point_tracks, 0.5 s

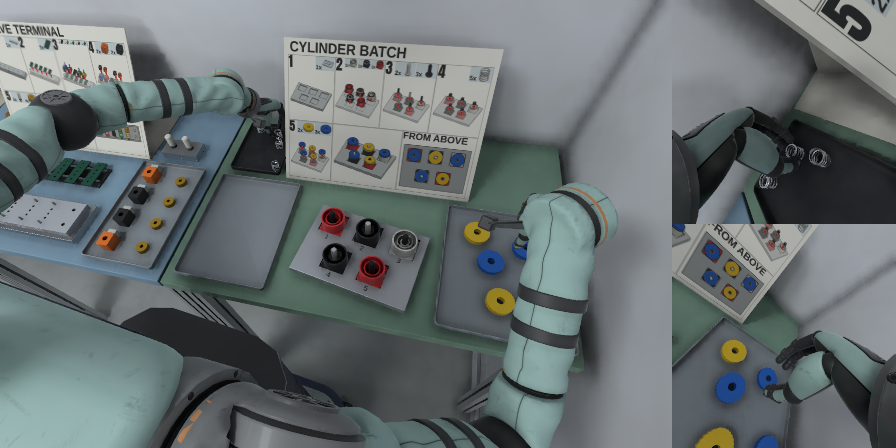R 312 15 608, 8 54 84, 47 -76 45, 32, tips 13 17 105, 20 62 106, 6 62 105. L -151 -240 930, 8 55 83, -54 73 -42, 18, tips 13 -24 104, 20 -55 105, 6 -55 105. Base. Camera 661, -8 -55 -83
0: (550.9, 187.0, 0.508)
1: (517.0, 244.0, 0.597)
2: (524.4, 220.0, 0.620)
3: (0.013, 0.017, 0.105)
4: (0.020, 0.062, 0.106)
5: (0.006, 0.062, 0.105)
10: (264.7, 89.3, 0.830)
11: (271.4, 133.9, 0.922)
12: (280.5, 124.7, 0.938)
13: (0.013, -0.024, 0.104)
14: (0.020, -0.055, 0.105)
15: (0.006, -0.055, 0.105)
base: (0.000, 0.000, 0.000)

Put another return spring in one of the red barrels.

0: (550.8, 187.0, 0.508)
1: (517.0, 244.0, 0.597)
2: (524.4, 219.9, 0.620)
10: (265.1, 90.4, 0.832)
11: (272.6, 133.9, 0.925)
12: (280.1, 126.3, 0.939)
13: (0.013, -0.028, 0.103)
14: (0.020, -0.052, 0.104)
15: (0.006, -0.051, 0.104)
